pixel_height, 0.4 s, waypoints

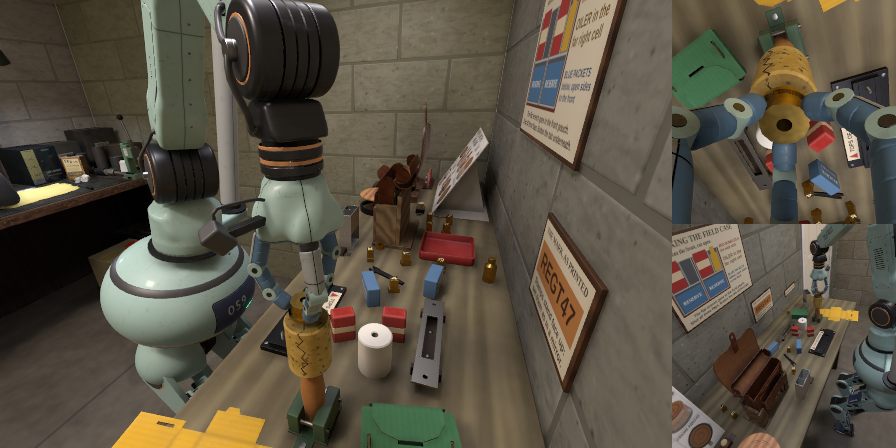R -44 220 290, 0 100 0, -37 0 93, 27, tips 0 -22 146, 19 11 146, -19 11 146. Base. Camera 430, -1 40 92, 100 3 0

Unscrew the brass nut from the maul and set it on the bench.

R294274241500505500485t500515493i483488491m518490490 B500500500
